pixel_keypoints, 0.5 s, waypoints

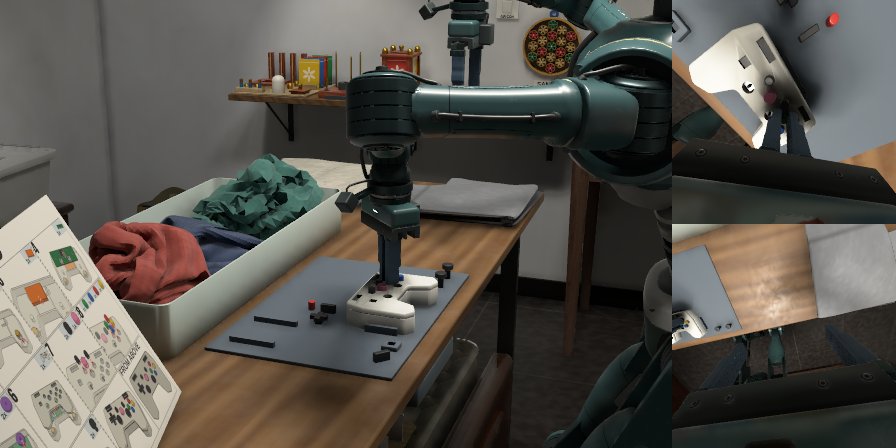R 239 -253 1706, 1 96 29, 37 -27 89, 110. L 83 79 1454, 1 96 29, -40 -26 88, 9. Base. Camera 1381, -1 -96 -29

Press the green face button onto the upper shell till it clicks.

R630194500 L552465501546568505558582496 B500500500
